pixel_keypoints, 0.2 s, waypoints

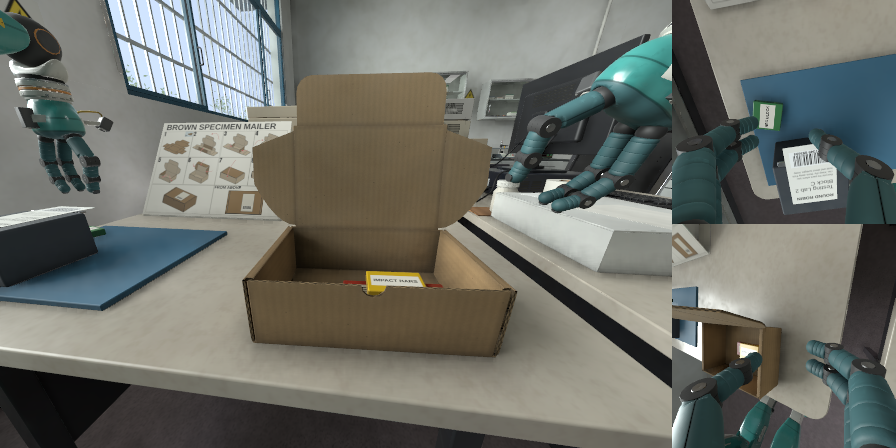R 248 -48 271, -48 72 50, 88 44 20, 48, tips 0 -33 146, 12 33 147, -12 32 147. L -504 -77 443, 1 95 32, 94 9 -32, 55, tips 0 36 145, 12 -36 146, -12 -36 146. Base. Head 7 18. Camera 184, 0 -95 -31

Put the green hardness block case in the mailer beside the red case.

R820286501682418499722461502t500500500i500500500m500501500 L208343511243443503224439516i500500500m500500500 B500500500 E500500
